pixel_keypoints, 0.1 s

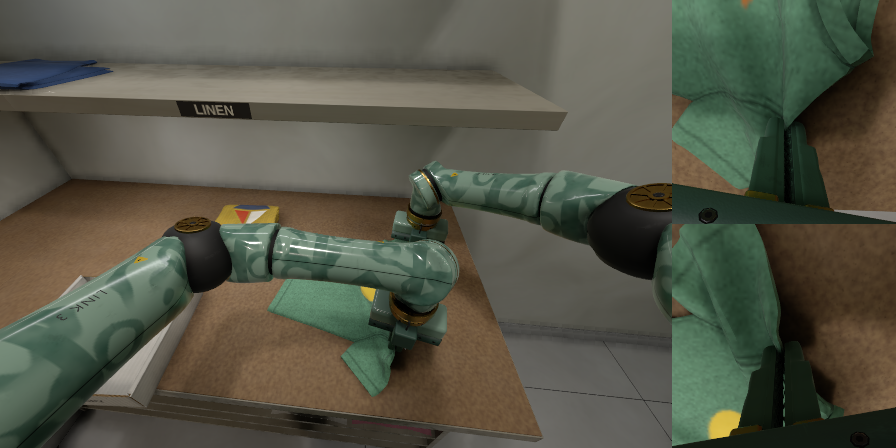R 183 84 637, 0 76 65, 95 21 -23, 4. L 110 218 478, -2 75 66, 95 22 -22, 3. Base. Head 6 40. Camera 516, 0 -76 -65

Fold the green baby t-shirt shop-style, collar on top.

R581490455567547459574551460 L562622442555681451545676450 B500500500
